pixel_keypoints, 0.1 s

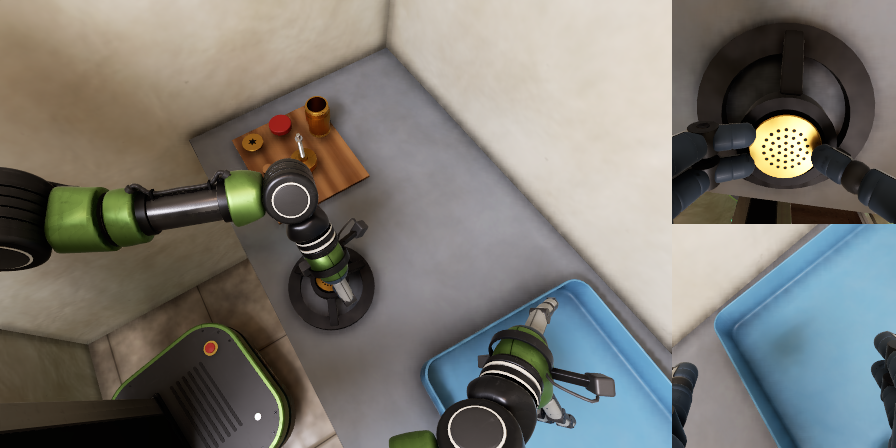R 296 186 503, 70 19 68, -6 98 -21, 126, tips 0 -75 146, 12 74 147, -12 74 147. L -12 98 683, 5 41 91, 57 74 -37, 36, tips 0 27 129, 12 -26 131, -12 -27 131. Base. Camera 1522, -5 -41 -91

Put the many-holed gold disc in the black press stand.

R683711500 L487545500498591504486565496t500496499i500503499m500502500 B500500500
